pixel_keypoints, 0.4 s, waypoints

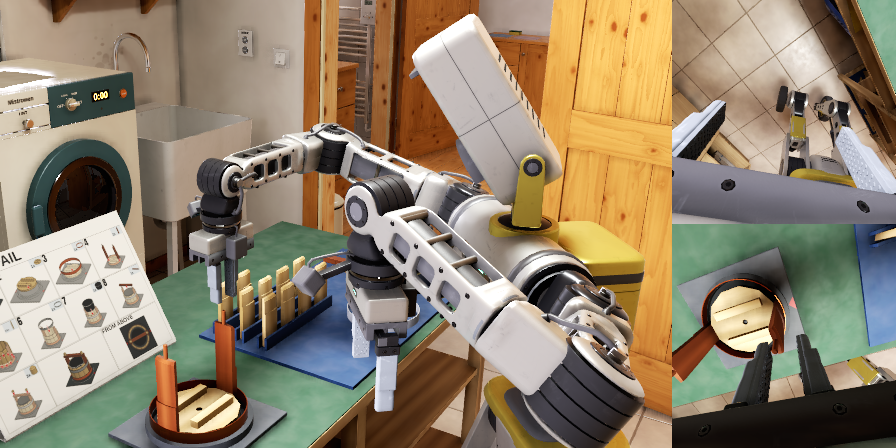R -197 120 1393, -2 94 35, 60 -27 76, 26. L 43 176 943, -2 94 34, -19 -34 92, 110. Base. Camera 1638, 2 -94 -34

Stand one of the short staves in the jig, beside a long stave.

R386478573374570578400565564 L539580501 B500500500
